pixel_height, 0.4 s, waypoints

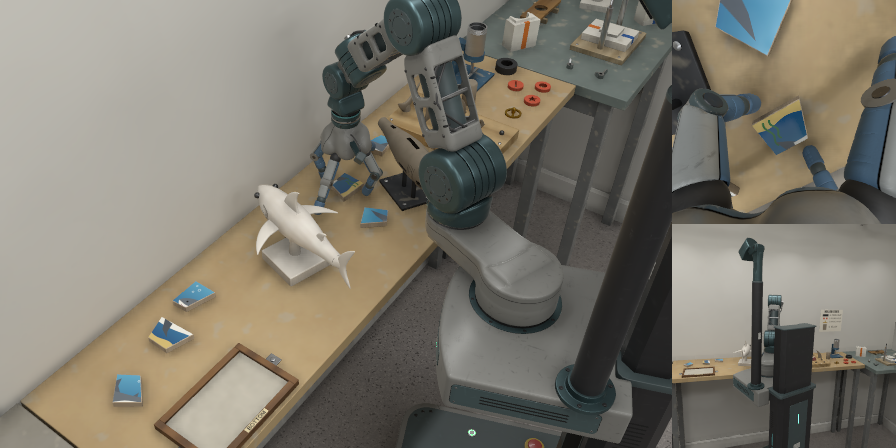R 16 1036 1274, 0 100 0, -88 0 47, 79, tips 0 -49 157, 124 0 138, 0 49 158, -124 0 138. Base. Camera 1058, 0 67 74, 100 1 0

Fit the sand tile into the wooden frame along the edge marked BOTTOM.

R345184014500500500501t500500500i500500500m500500500r500500500 B500500500
